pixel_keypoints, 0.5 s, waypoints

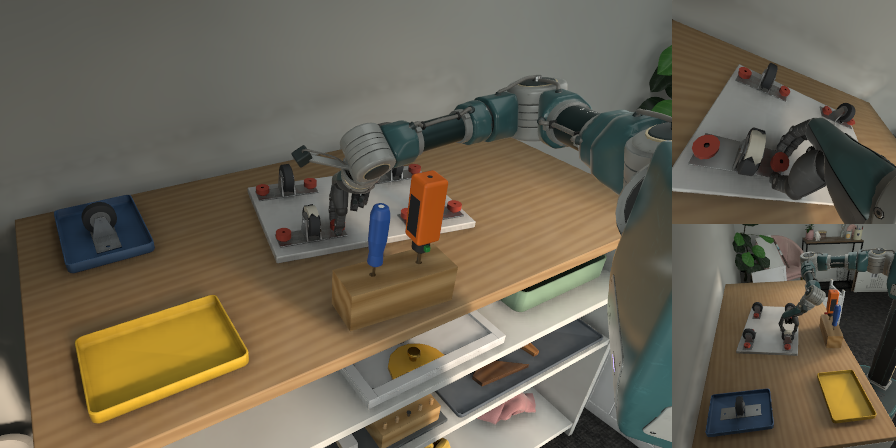R 4 -4 973, -13 84 52, -5 -53 85, 32, tips 15 24 124, 24 71 126, 6 70 126, -10 40 65, -22 39 59. Base. Camera 557, 3 -84 -54

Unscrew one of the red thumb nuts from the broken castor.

R507415493496500512503490489t500511497i499492499m500493499r500500500l500500500 B500500500
